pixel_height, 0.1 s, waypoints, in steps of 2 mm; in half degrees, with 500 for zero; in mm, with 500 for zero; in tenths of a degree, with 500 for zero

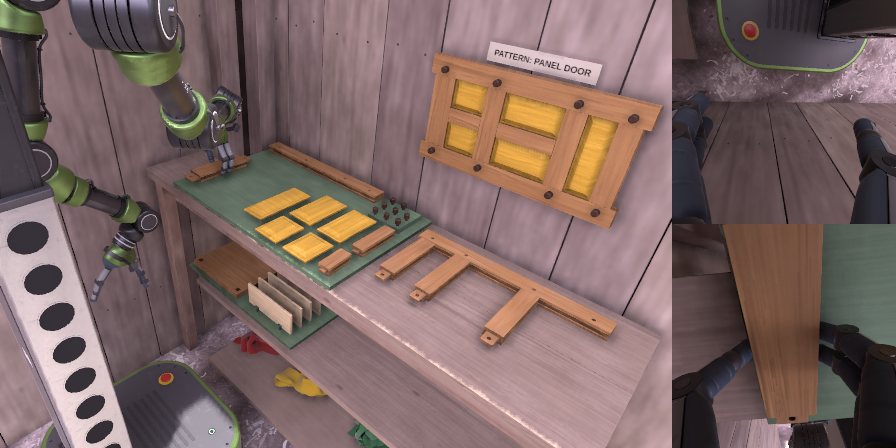R -344 690 1383, 1 100 -2, 72 -3 -69, 50, tips 0 -34 145, 12 34 146, -12 34 146. L -594 956 1073, -12 98 -13, -69 -17 -71, 126, tips 0 75 145, 12 -74 147, -12 -74 147. Base. Camera 1574, 3 54 84, 100 -5 0

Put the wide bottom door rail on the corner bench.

R217156457500500500486t500512498i500490498m500490498 L119288309500500499500 B500499500
